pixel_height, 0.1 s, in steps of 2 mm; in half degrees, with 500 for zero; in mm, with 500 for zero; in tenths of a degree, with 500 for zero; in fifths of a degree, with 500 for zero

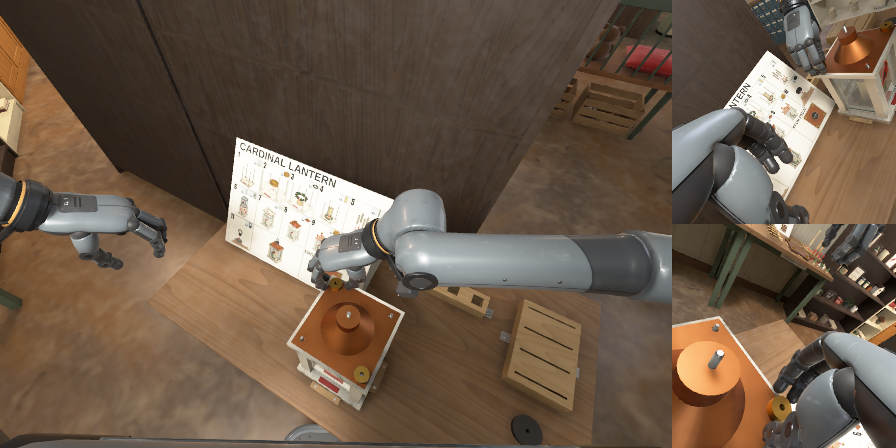R 1 535 267, -4 100 0, -99 -4 15, 30, tips 17 24 124, 26 70 125, 6 70 125, -13 40 67. L -324 431 266, -1 100 -1, -87 -1 -48, 45, tips 17 -16 123, 26 -77 125, 6 -77 125, -13 -40 66. Base. Head 1 53. Camera 1599, 0 80 60, 100 0 0

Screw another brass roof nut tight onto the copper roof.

R336282532500500500490t500505500i499494500m500494500r500500500 L135253584t500500500i501500500m500500500r500500500
